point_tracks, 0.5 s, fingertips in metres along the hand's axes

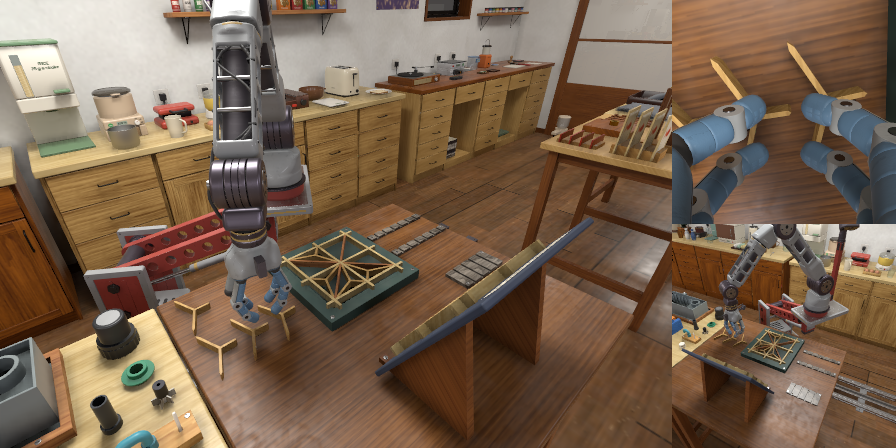R -141 153 684, 3 86 51, 87 -27 41, 22, tips 18 -19 146, 18 19 147, -18 19 147, -18 -19 146. Base. Camera 1335, -2 -86 -50
0: (251.3, 252.2, 0.623)
1: (249.6, 308.3, 0.675)
2: (271.0, 300.2, 0.692)
3 thumb: (0.018, -0.019, 0.146)
4 index: (0.018, 0.019, 0.147)
5 middle: (-0.018, 0.019, 0.147)
6 ring: (-0.018, -0.019, 0.146)
base: (0.000, 0.000, 0.000)

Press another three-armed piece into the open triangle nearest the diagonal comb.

0: (237.0, 271.0, 0.614)
1: (236.2, 327.5, 0.664)
2: (257.1, 317.2, 0.686)
3 thumb: (0.018, -0.019, 0.147)
5 middle: (-0.018, 0.020, 0.147)
6 ring: (-0.018, -0.020, 0.147)
